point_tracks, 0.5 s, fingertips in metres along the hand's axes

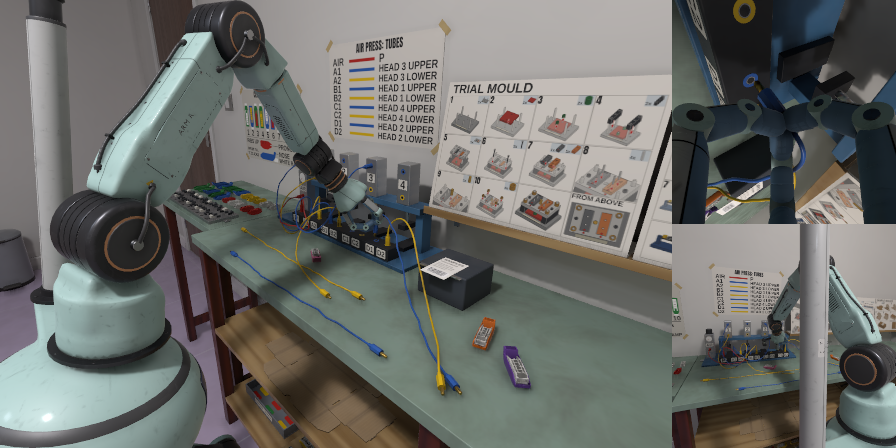R 110 -2 1014, 67 65 35, 73 -68 -13, 1, tips 0 -7 130, 9 3 133, -8 3 133. Base. Camera 438, -2 -94 -34
0: (346.5, 192.0, 0.971)
1: (372.9, 224.9, 1.015)
2: (378.5, 219.7, 1.012)
3 thumb: (0.000, -0.007, 0.130)
4 index: (0.009, 0.003, 0.133)
5 middle: (-0.008, 0.003, 0.133)
base: (0.000, 0.000, 0.000)

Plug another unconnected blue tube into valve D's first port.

0: (344.9, 196.0, 0.979)
1: (373.9, 227.4, 1.016)
2: (379.0, 222.1, 1.014)
3 thumb: (0.000, -0.001, 0.126)
4 index: (-0.005, -0.003, 0.122)
5 middle: (0.005, -0.003, 0.122)
